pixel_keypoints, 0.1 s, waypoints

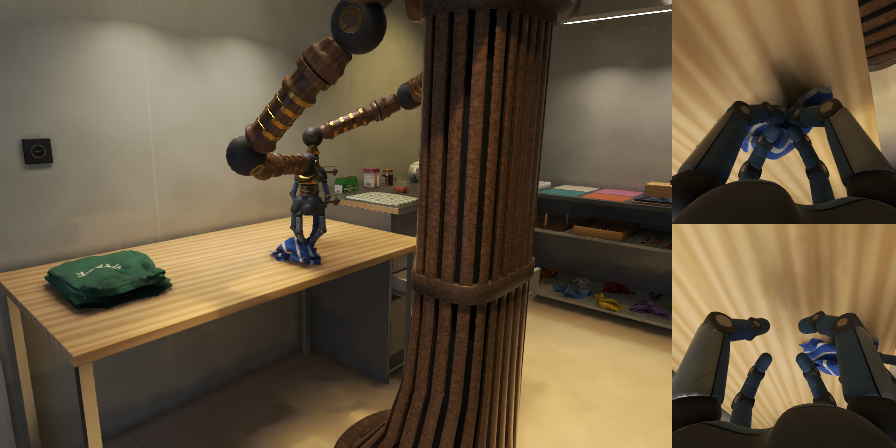R -106 -68 1935, -5 98 20, -27 18 -95, 63, tips 0 -41 179, 41 0 179, 0 41 179, -41 0 179. L -102 64 1737, 0 97 22, 88 11 -46, 11, tips 0 15 173, 13 0 173, 1 -15 173, -14 1 173. Base. Camera 1319, 0 -98 -22

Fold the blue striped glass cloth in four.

R476431501477473503471477497t500500500i501500500m500501500r499500500 L471472498474520499469519496t500480486i469500476m499531477r531500476 B500500500
